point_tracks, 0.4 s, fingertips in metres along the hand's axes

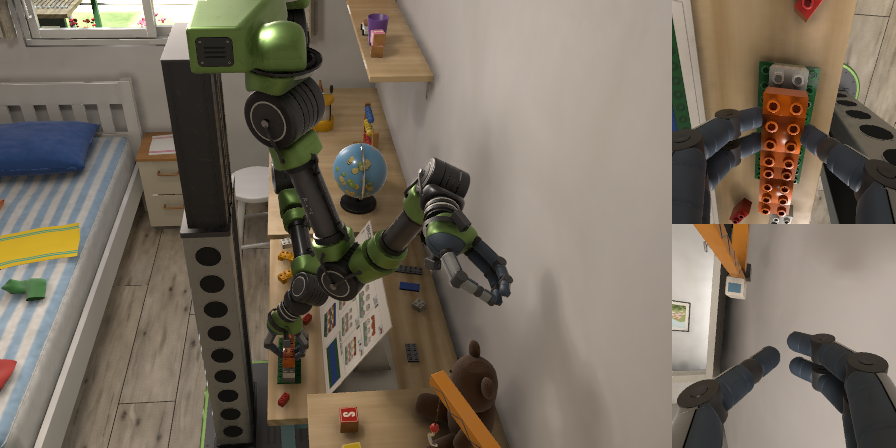R 239 106 905, 48 74 -47, 80 -16 57, 6, tips 0 -12 146, 12 11 147, -12 11 147. L -128 343 1584, 3 80 60, -100 6 -3, 25, tips 0 20 144, 12 -22 146, -12 -23 146. Base. Camera 1305, 2 -80 -61
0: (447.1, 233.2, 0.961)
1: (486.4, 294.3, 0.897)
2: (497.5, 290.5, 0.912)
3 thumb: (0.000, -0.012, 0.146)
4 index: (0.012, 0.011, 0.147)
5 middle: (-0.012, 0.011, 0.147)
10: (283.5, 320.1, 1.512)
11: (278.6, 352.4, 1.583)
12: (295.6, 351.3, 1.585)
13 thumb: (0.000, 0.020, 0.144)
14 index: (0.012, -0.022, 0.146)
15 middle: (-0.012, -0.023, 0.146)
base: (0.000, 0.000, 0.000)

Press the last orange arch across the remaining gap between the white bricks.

0: (447.1, 233.4, 0.961)
1: (486.4, 294.5, 0.897)
2: (497.5, 290.7, 0.912)
10: (283.7, 322.1, 1.518)
11: (281.5, 353.9, 1.589)
12: (292.9, 353.2, 1.590)
13 thumb: (0.000, -0.002, 0.135)
14 index: (0.012, 0.000, 0.137)
15 middle: (-0.012, -0.001, 0.138)
